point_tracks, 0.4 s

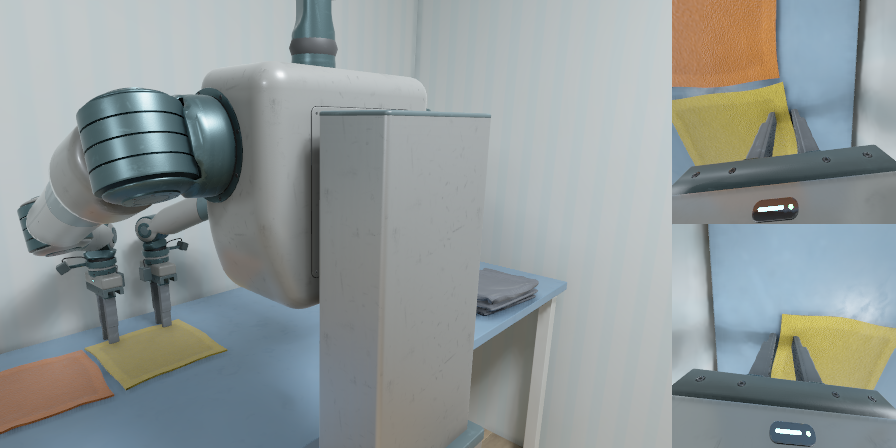R -476 266 1294, 5 99 15, 70 7 -71, 30. L -574 285 1196, 5 99 16, -70 -8 71, 29. Base. Camera 563, 1 -98 -22
0: (157.7, 277.2, 1.276)
1: (158.4, 317.5, 1.312)
2: (166.4, 321.4, 1.276)
10: (104.0, 289.6, 1.177)
11: (106.4, 332.7, 1.213)
12: (113.5, 337.5, 1.179)
base: (0.000, 0.000, 0.000)

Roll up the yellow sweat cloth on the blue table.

0: (157.9, 279.0, 1.276)
1: (158.6, 319.2, 1.312)
2: (166.6, 323.3, 1.277)
10: (104.3, 291.6, 1.178)
11: (106.7, 334.5, 1.214)
12: (113.8, 339.4, 1.179)
